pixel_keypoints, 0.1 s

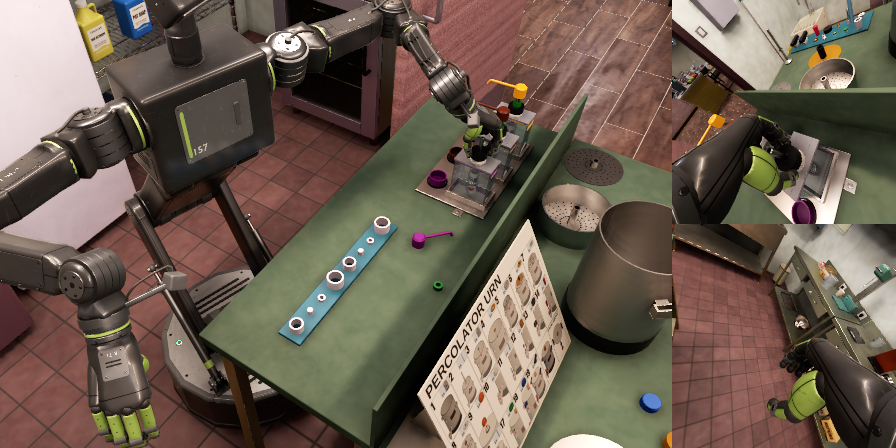R -274 272 848, 1 69 72, 30 69 -66, 50, tips 15 14 124, 21 79 125, 4 80 125, -12 80 122, -27 82 109. L 347 -177 1415, 1 68 73, -96 21 -18, 34, tips 15 -22 124, 24 -71 125, 6 -71 125, -10 -40 65, -21 -39 59. Base. Camera 1066, -1 -69 -73

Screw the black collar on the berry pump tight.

R290715500310744502314813498t500501500i500500500m500500500r500501500l500500500 L650330501633391503649390498t503472492i498514497m500512496r500500497l501500497 B500500500
